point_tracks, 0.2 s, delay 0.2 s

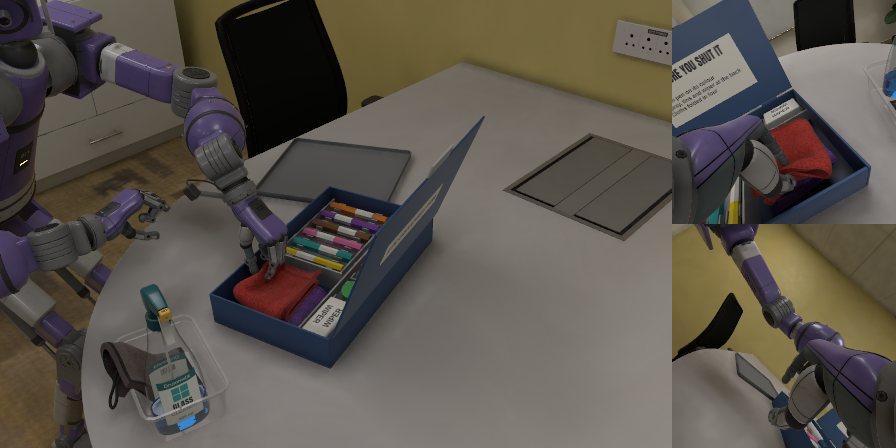R -346 -7 1338, 58 28 76, 32 -94 10, 25, tips 15 19 124, 15 75 125, 7 43 75, -10 40 66. L -137 87 1271, -5 88 48, -86 -28 43, 7, tips 15 -31 124, 16 -62 125, 6 -44 72, -10 -41 63. Base. Camera 847, -4 -83 -56
0: (106.0, 200.6, 1.247)
1: (153.5, 230.5, 1.336)
2: (161.5, 208.9, 1.341)
3: (0.015, 0.019, 0.124)
4: (0.015, 0.075, 0.125)
5: (0.007, 0.043, 0.075)
6: (-0.010, 0.040, 0.066)
10: (260.8, 212.7, 1.213)
11: (254.8, 267.7, 1.277)
12: (266.8, 272.3, 1.265)
13: (0.015, -0.031, 0.124)
14: (0.016, -0.062, 0.125)
15: (0.006, -0.044, 0.072)
16: (-0.010, -0.041, 0.063)
base: (0.000, 0.000, 0.000)

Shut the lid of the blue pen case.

0: (106.0, 200.4, 1.247)
1: (153.4, 230.3, 1.336)
2: (161.5, 208.6, 1.341)
4: (0.015, 0.074, 0.125)
10: (254.7, 198.3, 1.208)
11: (249.7, 254.9, 1.271)
12: (266.0, 260.1, 1.254)
13: (0.015, -0.024, 0.124)
14: (0.015, -0.070, 0.126)
15: (0.006, -0.043, 0.075)
16: (-0.010, -0.041, 0.066)
